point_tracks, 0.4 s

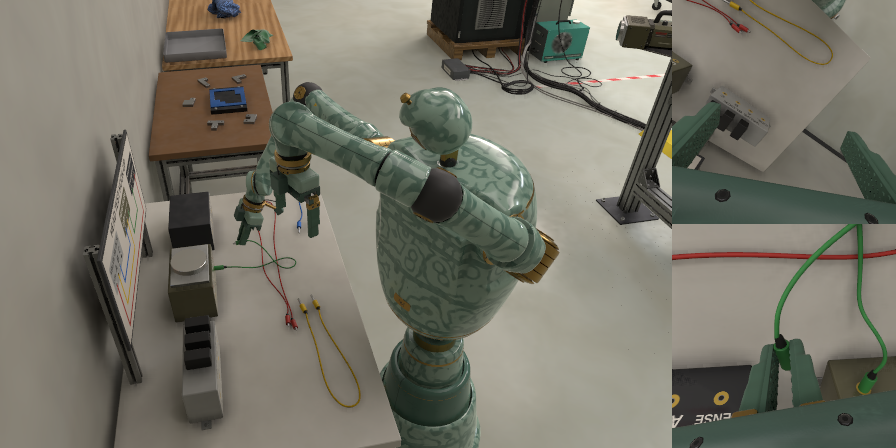R -298 49 1773, -33 82 46, 40 57 -72, 12. L -81 -16 1145, 0 79 61, 59 49 -64, 110. Base. Camera 1180, 0 -79 -61
0: (251.0, 206.8, 1.718)
1: (239.6, 235.5, 1.785)
2: (242.4, 241.5, 1.762)
10: (292.6, 165.0, 1.072)
11: (313.5, 231.1, 1.104)
12: (278.6, 200.6, 1.187)
base: (0.000, 0.000, 0.000)

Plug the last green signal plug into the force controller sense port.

0: (242.0, 199.5, 1.757)
1: (232.3, 227.2, 1.827)
2: (232.8, 231.0, 1.812)
10: (292.5, 165.1, 1.072)
11: (313.5, 231.2, 1.104)
12: (278.5, 200.8, 1.187)
